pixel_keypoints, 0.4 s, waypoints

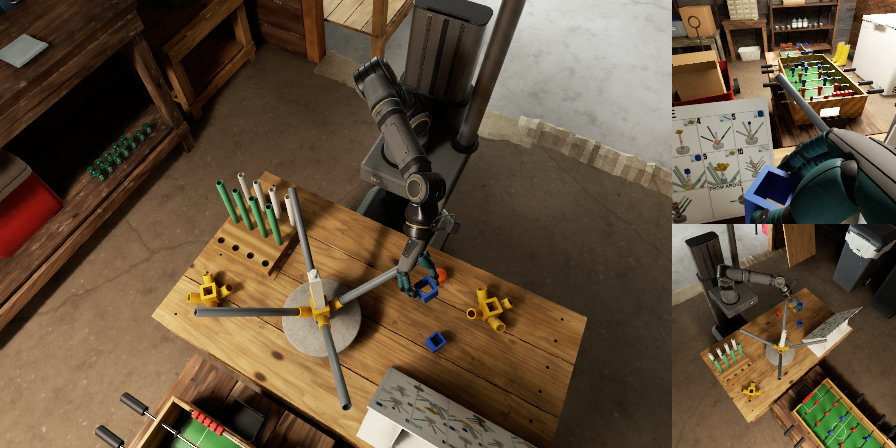R 192 136 917, 51 78 38, -83 56 -5, 34, tips 15 16 105, 18 63 106, 3 63 106. Base. Camera 1918, -3 -50 -87

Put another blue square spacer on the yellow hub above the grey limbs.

R492488461520560458503570456t500508499i500496500m500496499 B500500500
